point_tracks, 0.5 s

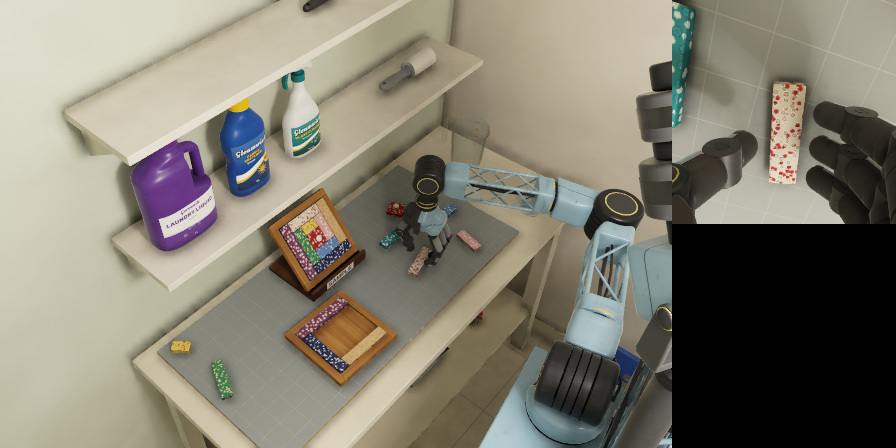R 244 72 1934, 2 71 71, 88 32 -34, 42, tips 0 -34 176, 30 32 178, 0 31 178, -30 31 178. Base. Camera 1494, -3 -70 -71
0: (423.7, 218.3, 1.848)
1: (410.6, 244.6, 1.944)
2: (430.7, 251.8, 1.923)
3: (0.000, -0.034, 0.176)
4: (0.030, 0.032, 0.178)
5: (0.000, 0.031, 0.178)
6: (-0.030, 0.031, 0.178)
base: (0.000, 0.000, 0.000)

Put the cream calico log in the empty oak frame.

0: (422.3, 223.9, 1.853)
1: (409.7, 249.5, 1.950)
2: (429.6, 257.0, 1.928)
3: (0.000, -0.033, 0.176)
4: (0.030, 0.031, 0.178)
